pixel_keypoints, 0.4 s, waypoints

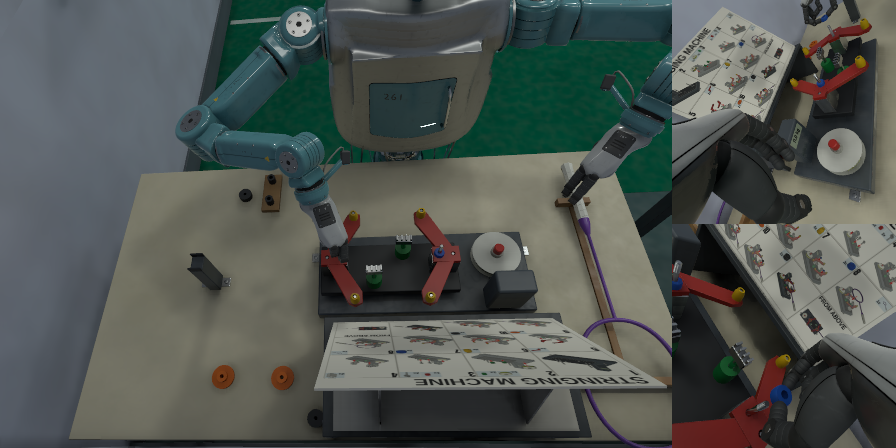R 1 48 854, 8 47 88, 34 82 -47, 8, tips 18 31 106, 18 63 108, 6 45 63. L 476 -76 798, 9 47 88, 68 -67 29, 40, tips 15 -19 124, 24 -74 125, 6 -74 125. Base. Camera 972, -9 -47 -88

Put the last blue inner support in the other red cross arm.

R494497515498530511502542515t500504499i501495498m500500500 L771383500749426501732457499t500500500i500500500m500500500 B500500500
